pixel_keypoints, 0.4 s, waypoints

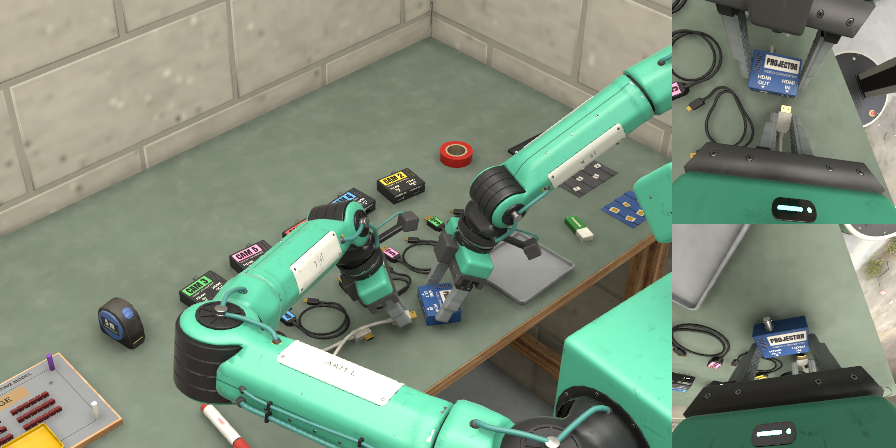R 162 116 1745, -39 75 54, 16 63 -76, 69. L 99 138 1719, 46 64 61, 17 61 -77, 19. Camera 1209, -2 -78 -62

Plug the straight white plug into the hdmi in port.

R635525500595583498606633503 L540557503570638508567624500
